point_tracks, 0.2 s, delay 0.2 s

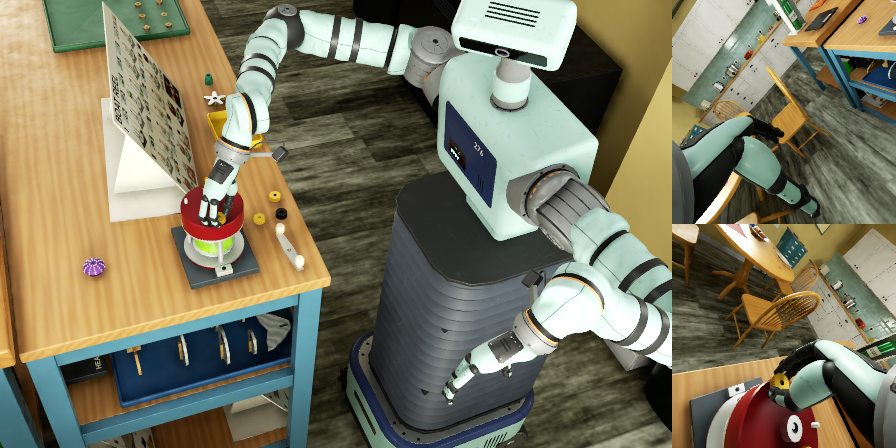R -214 -14 1410, -7 68 73, -57 58 -59, 15, tips 13 28 103, 20 55 105, 5 57 105. L 206 230 1098, -8 68 73, 92 -24 32, 81, tips 13 10 103, 18 -89 104, 3 -90 105. Base. Camera 1188, 8 -68 -73
0: (217.1, 168.2, 1.322)
1: (226.2, 210.0, 1.420)
2: (213.7, 220.9, 1.399)
3: (0.013, 0.028, 0.103)
4: (0.020, 0.055, 0.105)
5: (0.005, 0.057, 0.105)
10: (496.6, 334.2, 1.011)
11: (506.8, 371.2, 1.115)
12: (447.3, 392.6, 1.082)
13: (0.013, 0.010, 0.103)
14: (0.018, -0.089, 0.104)
15: (0.003, -0.090, 0.105)
base: (0.000, 0.000, 0.000)

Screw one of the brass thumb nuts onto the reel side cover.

0: (216.7, 168.0, 1.321)
1: (225.2, 215.7, 1.409)
2: (214.0, 215.2, 1.408)
3: (0.014, 0.045, 0.097)
4: (0.018, 0.044, 0.102)
5: (0.005, 0.044, 0.101)
10: (496.2, 334.0, 1.011)
11: (506.5, 371.1, 1.115)
12: (447.0, 392.4, 1.082)
base: (0.000, 0.000, -0.001)
